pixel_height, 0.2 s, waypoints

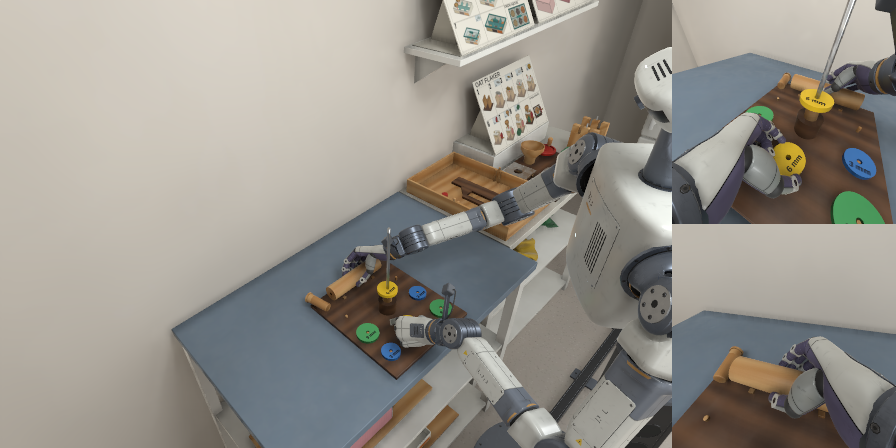R -2 961 970, -51 77 -39, -68 -7 73, 38, tips 16 21 124, 21 74 125, 4 73 126, -13 70 122, -28 71 109. L 144 981 806, 4 75 67, 100 0 -5, 35, tips 16 -12 124, 15 -79 125, 6 -44 70, -10 -40 62, -21 -39 56. Base. Camera 1009, -3 61 79, 100 5 0

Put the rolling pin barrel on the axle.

R353256137518481505485t502528492i499481496m500489497r500494499l500497500 L405306103500499500485t500494500i500506499m500500497r500499497l500499498 B500500500
